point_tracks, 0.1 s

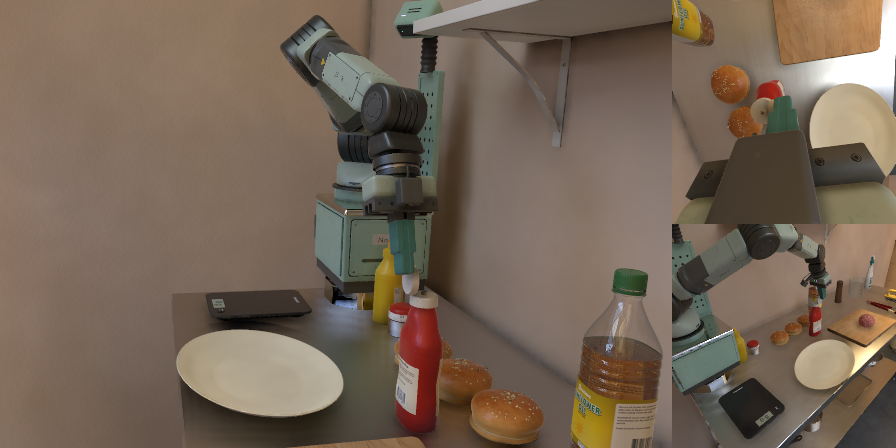R 94 58 867, 5 99 -15, -96 1 -28, 0. Camera 450, 4 -98 -18
0: (397.5, 179.9, 0.885)
1: (409.9, 264.5, 0.870)
2: (396.4, 264.8, 0.864)

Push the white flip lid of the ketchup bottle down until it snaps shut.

0: (408.4, 180.8, 0.890)
1: (420.9, 265.0, 0.874)
2: (407.6, 265.3, 0.869)
